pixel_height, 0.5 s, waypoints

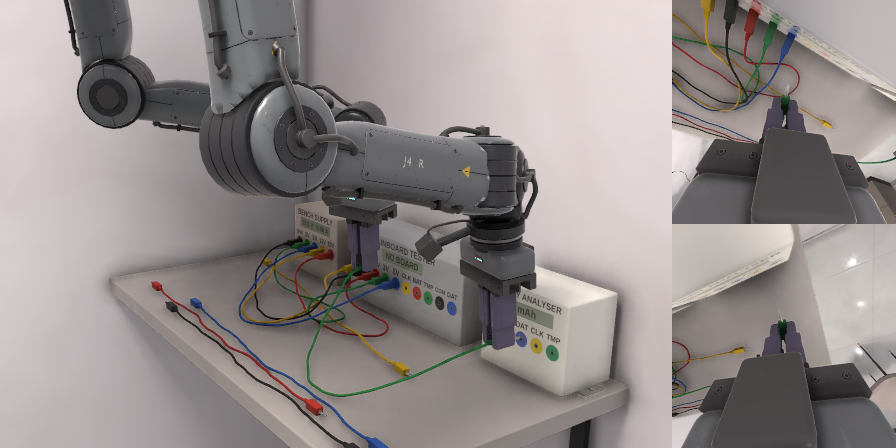R 209 382 926, 9 99 4, 39 0 -92, 10. L 48 356 1161, 6 99 8, 76 1 -65, 10. Base. Camera 476, 0 25 97, 100 -1 0

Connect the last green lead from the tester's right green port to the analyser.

R528351069500479500490 L404293072499531499490 B500500500
